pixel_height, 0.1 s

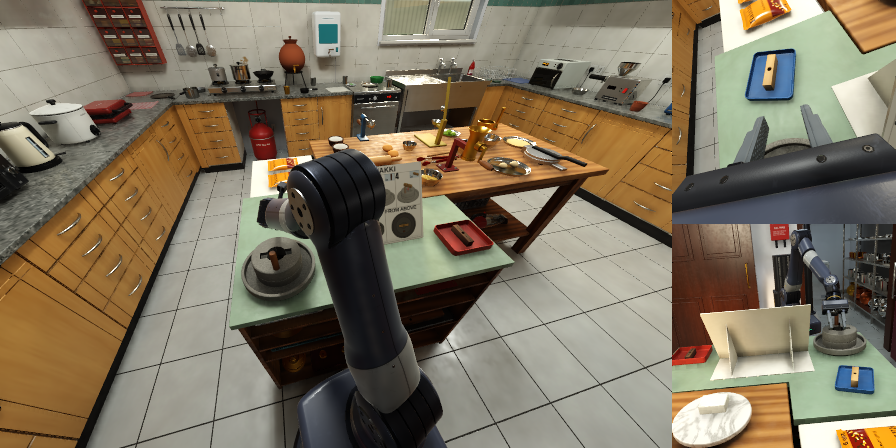R -187 509 604, -12 66 74, 99 -1 17, 44. Base. Head -20 42. Camera 656, 0 67 74, 100 0 0

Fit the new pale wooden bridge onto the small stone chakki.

R279211130498513499500 B500500500
